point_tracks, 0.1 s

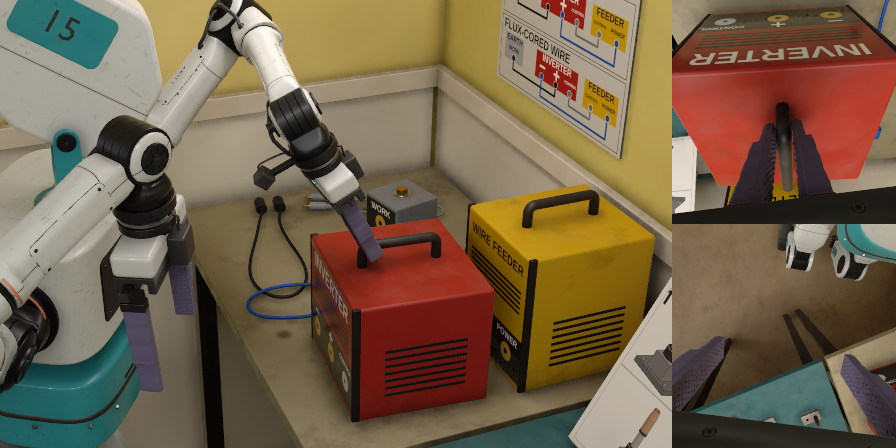R -196 137 1312, 6 83 55, 16 -55 82, 128. L 52 36 1704, 42 73 53, -35 -41 84, 18. Base. Camera 1066, 0 -88 -47
0: (152.8, 256.6, 1.246)
1: (149.1, 382.5, 1.251)
2: (184.9, 301.7, 1.372)
10: (335.6, 187.7, 1.640)
11: (364.4, 241.5, 1.720)
12: (373.7, 252.1, 1.688)
base: (0.000, 0.000, 0.000)

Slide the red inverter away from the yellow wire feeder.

0: (148.6, 253.2, 1.247)
1: (145.4, 379.0, 1.253)
2: (181.4, 298.8, 1.374)
10: (334.1, 185.9, 1.641)
11: (360.2, 237.8, 1.728)
12: (372.9, 252.0, 1.686)
base: (0.000, 0.000, 0.001)
